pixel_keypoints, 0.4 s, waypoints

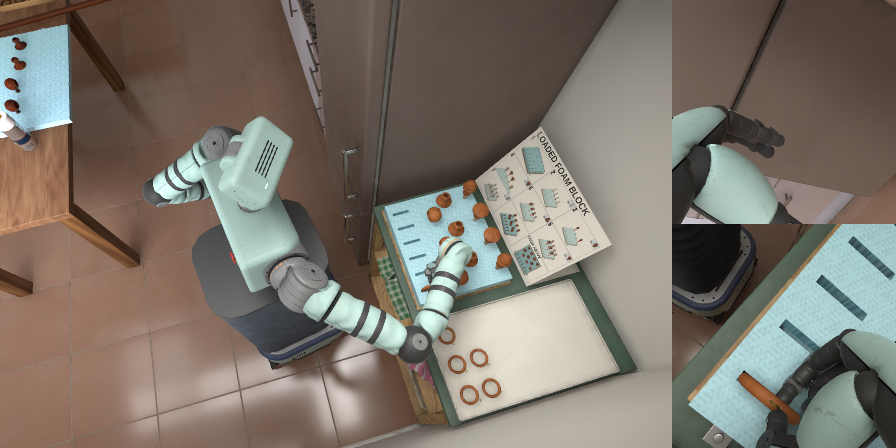R 303 197 1338, 4 90 44, -19 -43 88, 0, tips 14 28 90, 16 46 92, 5 37 55. L -302 -150 1759, 6 9 99, -92 40 2, 81, tips 13 10 103, 18 -89 104, 3 -90 105. Base. Camera 2216, -3 -42 -91

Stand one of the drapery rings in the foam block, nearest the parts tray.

R597545506596595509594593503t501502500i501497498m500500500 L419436500 B500500500
